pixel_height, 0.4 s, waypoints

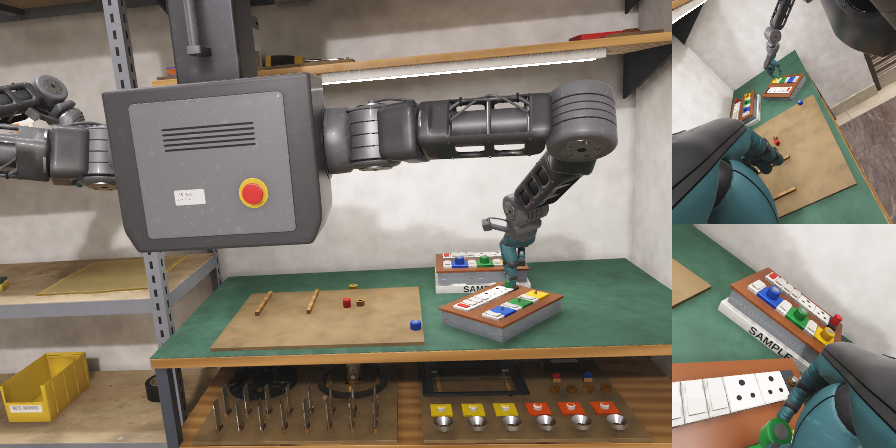R 381 434 1257, 0 100 -1, 12 1 99, 10, tips 15 30 124, 16 64 125, 6 45 63, -10 43 56. L -538 119 1257, -1 100 2, -100 0 -6, 96, tips 15 12 123, 21 -106 124, 4 -106 125, -13 -107 122. Base. Camera 538, -2 21 98, 100 8 0

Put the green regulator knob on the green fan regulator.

R518286086500495500490t502519494i503481494m500500500r500500500 L105179419500500500500t500500500r500501500 B500500500
